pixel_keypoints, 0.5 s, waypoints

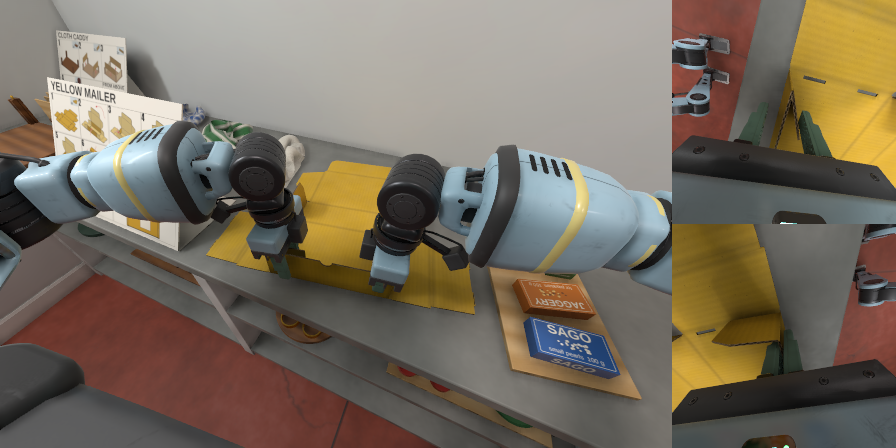R 77 106 456, -7 69 72, -25 68 -69, 3. L -89 72 487, 6 71 70, 24 -69 68, 43. Base. Camera 1221, 0 -71 -70

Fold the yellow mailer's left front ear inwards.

R556525511542583504540595512 L445470548466511564448571512 B500500500
